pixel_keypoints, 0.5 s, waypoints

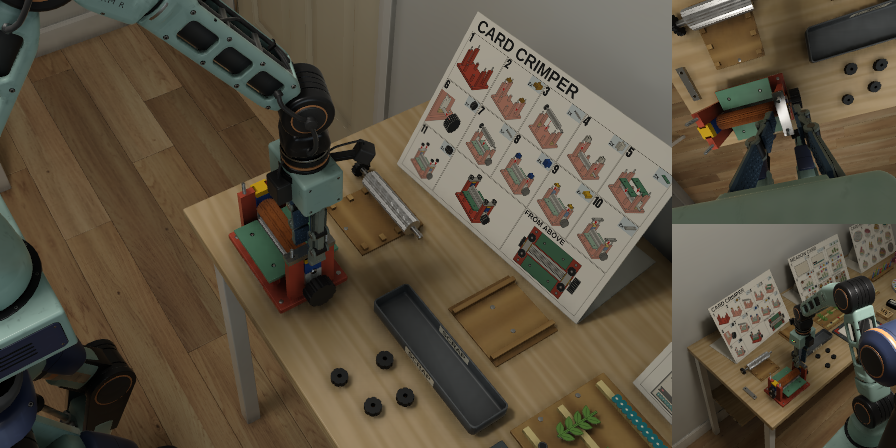R -40 26 1220, 0 62 79, 53 67 -52, 32. Base. Camera 1104, 1 -62 -78

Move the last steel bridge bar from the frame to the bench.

R470445500469518493476532507 B500500500
